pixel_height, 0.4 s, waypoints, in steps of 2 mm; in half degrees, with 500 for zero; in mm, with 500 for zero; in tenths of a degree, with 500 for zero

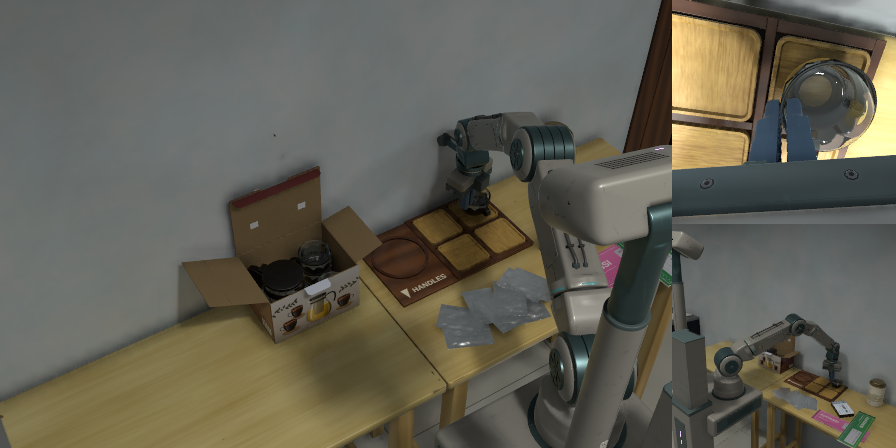R 260 1399 1504, 0 99 11, 69 -8 72, 4. Base. Camera 2214, -2 70 72, 100 3 0

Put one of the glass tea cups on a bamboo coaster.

R465202407500500500515 B500500499
